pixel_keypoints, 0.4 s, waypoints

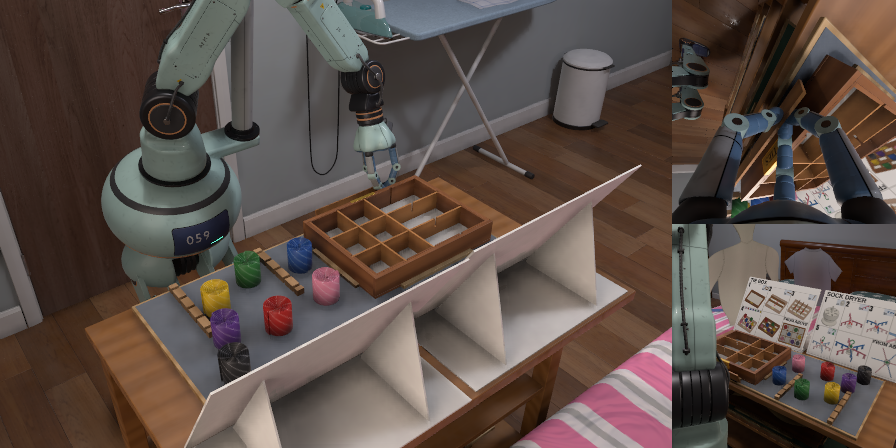R 106 -88 1576, 19 92 33, 56 18 -81, 0, tips 0 -9 146, 5 5 145, -5 5 145. Base. Camera 869, -1 -83 -56

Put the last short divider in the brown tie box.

R534348491536421501550426483t500527481i469480470m530482472 B499500500
